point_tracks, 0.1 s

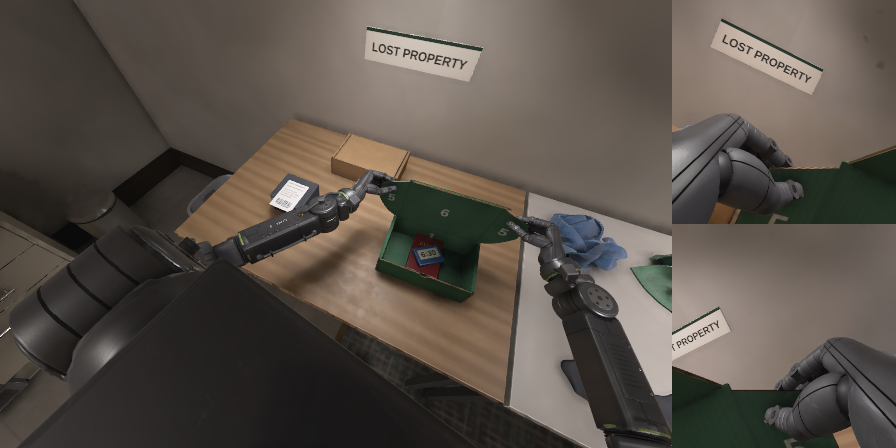R 419 -3 591, -62 -46 63, 69 -71 16, 0, tips 13 33 104, 18 45 105, 3 44 104, -11 41 102, -23 44 91. L 147 -99 657, 96 11 25, -3 95 -32, 0, tips 13 -34 104, 17 -47 105, 3 -44 106, -11 -42 102, -23 -45 92. Base. Head 35 55. Camera 679, 0 -57 -82
0: (575.4, 248.3, 0.515)
1: (510.3, 224.6, 0.590)
2: (515.2, 218.6, 0.593)
3: (0.013, 0.033, 0.104)
4: (0.018, 0.045, 0.105)
5: (0.003, 0.044, 0.104)
6: (-0.011, 0.041, 0.102)
7: (-0.023, 0.044, 0.091)
10: (347.7, 177.9, 0.627)
11: (391.4, 188.5, 0.654)
12: (391.1, 181.6, 0.660)
13: (0.013, -0.034, 0.104)
14: (0.017, -0.047, 0.105)
15: (0.003, -0.044, 0.106)
16: (-0.011, -0.042, 0.102)
17: (-0.023, -0.045, 0.092)
base: (0.000, 0.000, 0.000)
head: (0.604, 0.966)

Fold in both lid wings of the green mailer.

0: (570.2, 255.4, 0.506)
1: (509.1, 225.9, 0.587)
2: (515.3, 220.8, 0.589)
3: (0.014, 0.048, 0.098)
4: (0.017, 0.036, 0.102)
5: (0.003, 0.043, 0.104)
6: (-0.010, 0.039, 0.101)
7: (-0.023, 0.044, 0.092)
10: (348.3, 185.8, 0.614)
11: (391.6, 190.4, 0.651)
12: (390.0, 183.3, 0.658)
13: (0.014, -0.048, 0.098)
14: (0.017, -0.039, 0.103)
15: (0.004, -0.038, 0.103)
16: (-0.010, -0.039, 0.101)
